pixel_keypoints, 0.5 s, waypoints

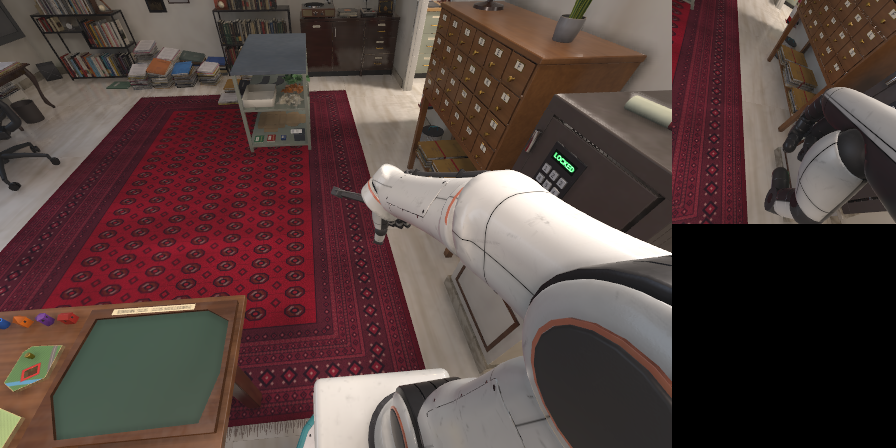R 136 22 778, -1 68 74, 44 -66 61, 12, tips 25 43 154, 25 91 157, 9 62 105, -14 57 94, -30 56 84. Base. Camera 802, 0 -68 -73

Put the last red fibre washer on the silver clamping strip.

R553463496546515500549506493t499501500i500500500m500500500r500500499l499500500 B656501501
